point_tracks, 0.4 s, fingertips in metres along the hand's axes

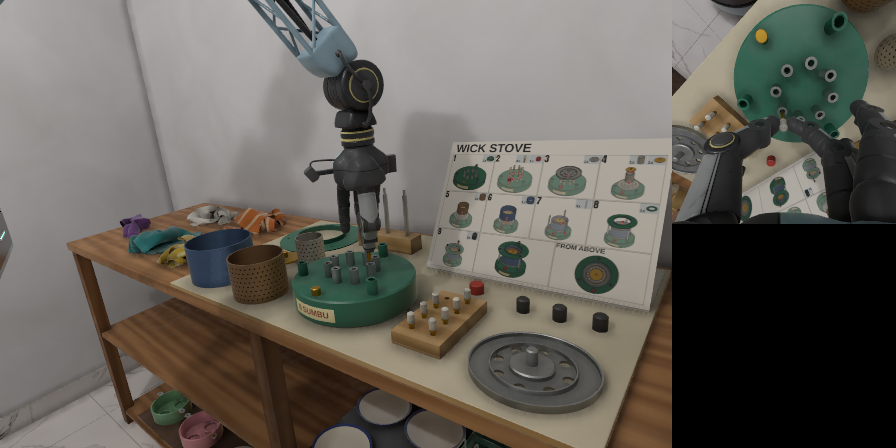R 59 26 834, 11 94 32, -11 -31 95, 6, tips 0 -17 175, 30 95 176, 0 13 178, -30 95 176. Camera 419, -12 -95 -28
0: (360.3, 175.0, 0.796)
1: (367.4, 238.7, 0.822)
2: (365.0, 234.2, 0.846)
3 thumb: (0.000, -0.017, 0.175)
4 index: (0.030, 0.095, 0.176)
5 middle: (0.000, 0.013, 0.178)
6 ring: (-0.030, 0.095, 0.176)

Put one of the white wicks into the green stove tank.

0: (361.1, 177.3, 0.796)
1: (367.7, 240.3, 0.826)
2: (365.6, 236.6, 0.845)
3 thumb: (0.000, -0.005, 0.170)
4 index: (0.030, 0.094, 0.176)
5 middle: (0.000, -0.006, 0.169)
6 ring: (-0.030, 0.094, 0.176)
